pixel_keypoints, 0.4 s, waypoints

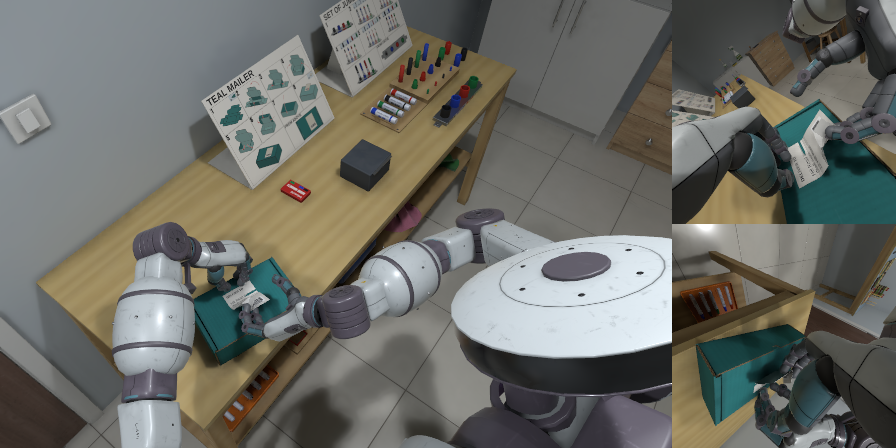R -163 166 1139, -54 -46 71, -65 76 0, 69, tips 21 13 153, 33 100 154, 9 103 154. L -250 140 1211, -2 62 79, -80 46 -38, 15, tips 21 -40 153, 30 -75 155, 6 -77 154. Base. Camera 1920, 2 -62 -79

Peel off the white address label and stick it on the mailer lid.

R454647503443576503416624503t500497500i501508500m501503500 L391542492390591492406578494t500502500i500496500m500500500 B500500500
